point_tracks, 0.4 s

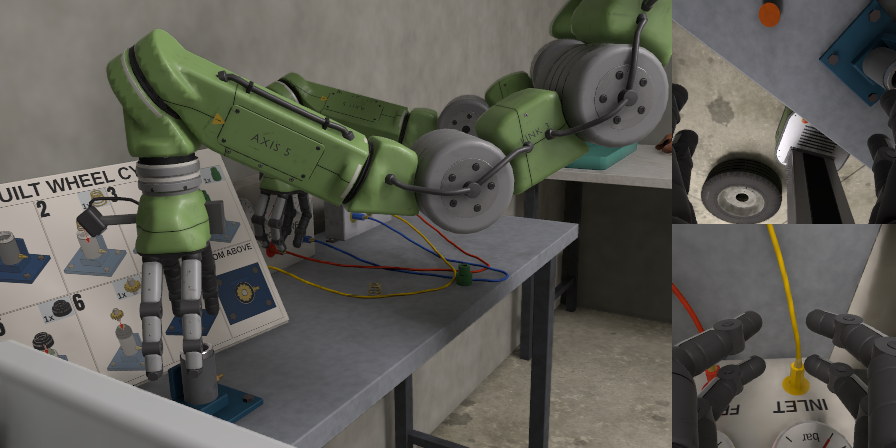R -98 30 1270, -7 97 21, -52 15 -84, 29, tips 18 -22 147, 18 23 147, -18 23 147, -18 -22 147. L -154 110 718, 4 96 26, -6 -26 96, 126, tips 18 74 147, 18 -74 147, -18 -74 147, -18 74 147. Base. Camera 453, -4 -97 -26
0: (284.3, 174.0, 1.244)
1: (288.6, 237.3, 1.290)
2: (272.5, 241.9, 1.249)
3: (0.018, -0.022, 0.147)
4: (0.018, 0.023, 0.147)
5: (-0.018, 0.023, 0.147)
6: (-0.018, -0.022, 0.147)
10: (172.8, 217.3, 0.686)
11: (194.5, 304.3, 0.788)
12: (173.1, 362.7, 0.647)
13: (0.018, 0.074, 0.147)
14: (0.018, -0.074, 0.147)
15: (-0.018, -0.074, 0.147)
16: (-0.018, 0.074, 0.147)
base: (0.000, 0.000, 0.000)

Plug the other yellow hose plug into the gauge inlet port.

0: (341.8, 168.3, 1.232)
1: (347.6, 231.5, 1.281)
2: (333.8, 237.3, 1.240)
4: (0.018, 0.024, 0.147)
6: (-0.018, -0.023, 0.147)
10: (173.4, 216.9, 0.686)
11: (194.9, 304.0, 0.788)
12: (173.6, 362.3, 0.647)
